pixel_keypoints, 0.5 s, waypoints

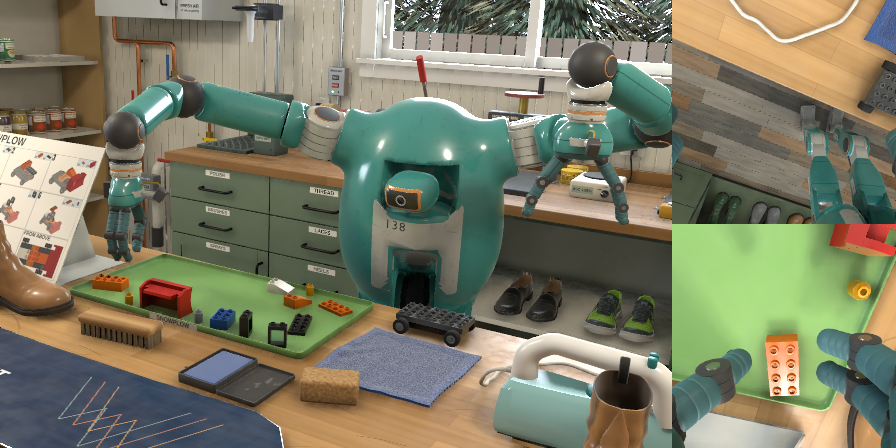R -406 49 1467, -3 96 27, -20 26 -94, 41, tips 0 -29 146, 12 29 147, -12 29 147. L 392 -22 1222, -3 97 26, -99 -7 15, 126, tips 0 75 145, 12 -74 147, -12 -74 147. Base. Camera 541, 4 -96 -26

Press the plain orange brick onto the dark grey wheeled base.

R280448505289531503276542506t500500500i500499499m500500499 L745370500
